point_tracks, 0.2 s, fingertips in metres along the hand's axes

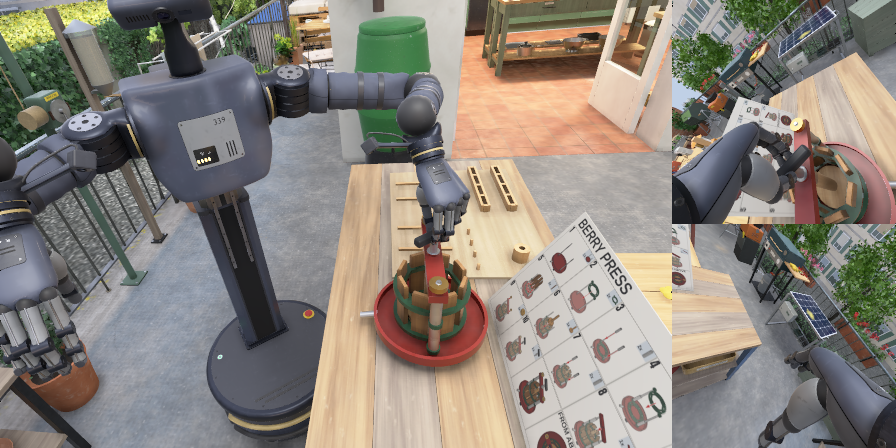R -331 128 485, 10 80 60, 48 49 -73, 96, tips 15 -12 123, 21 106 124, 4 106 125, -13 107 122, -28 104 102. L 189 17 732, 13 81 58, -28 -53 80, 13, tips 16 -31 123, 24 -61 125, 8 -57 125, -9 -40 61, -21 -40 56. Base. Camera 745, -10 -80 -59
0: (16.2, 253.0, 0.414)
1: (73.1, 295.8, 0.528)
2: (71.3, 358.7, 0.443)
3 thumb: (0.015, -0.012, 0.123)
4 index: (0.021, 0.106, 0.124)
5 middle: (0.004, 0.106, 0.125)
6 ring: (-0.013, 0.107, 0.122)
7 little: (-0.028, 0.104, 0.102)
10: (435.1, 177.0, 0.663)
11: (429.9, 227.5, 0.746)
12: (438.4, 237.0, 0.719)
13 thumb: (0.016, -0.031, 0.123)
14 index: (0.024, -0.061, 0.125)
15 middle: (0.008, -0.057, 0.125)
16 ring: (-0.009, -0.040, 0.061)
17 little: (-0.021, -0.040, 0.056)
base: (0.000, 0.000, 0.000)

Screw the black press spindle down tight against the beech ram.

0: (15.8, 252.7, 0.414)
1: (72.9, 295.5, 0.528)
2: (71.0, 358.3, 0.443)
10: (434.2, 176.8, 0.664)
11: (430.6, 229.1, 0.741)
12: (435.7, 234.8, 0.725)
13 thumb: (0.017, -0.054, 0.114)
14 index: (0.022, -0.048, 0.120)
15 middle: (0.006, -0.042, 0.118)
16 ring: (-0.010, -0.040, 0.059)
17 little: (-0.021, -0.041, 0.054)
